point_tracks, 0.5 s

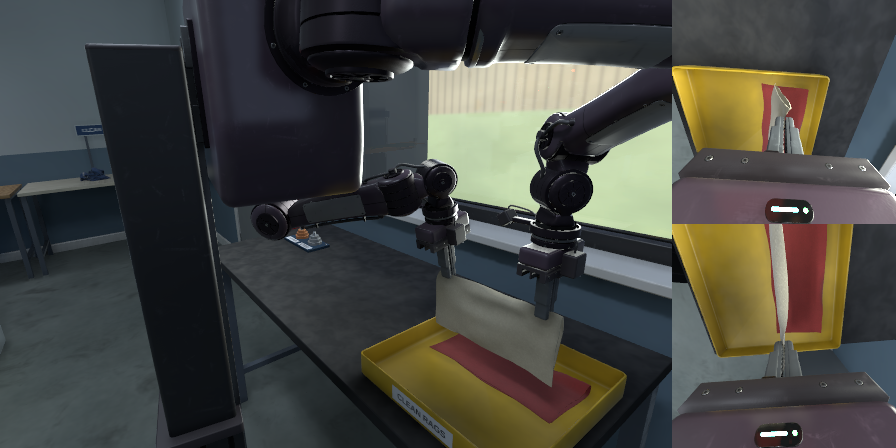R 351 146 624, 4 96 28, 84 -19 51, 3. L 241 101 792, 22 91 34, 81 -37 45, 2. Base. Camera 526, -5 -96 -28
0: (551.8, 242.2, 0.590)
1: (539.3, 311.3, 0.618)
2: (546.7, 307.2, 0.629)
10: (440.3, 218.6, 0.751)
11: (450.7, 267.7, 0.797)
12: (443.8, 272.1, 0.787)
base: (0.000, 0.000, 0.000)

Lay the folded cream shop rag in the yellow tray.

0: (550.1, 241.5, 0.592)
1: (537.7, 310.6, 0.619)
2: (545.7, 306.2, 0.632)
10: (439.3, 218.4, 0.753)
11: (449.6, 267.5, 0.799)
12: (443.2, 271.5, 0.789)
base: (0.003, -0.018, -0.002)
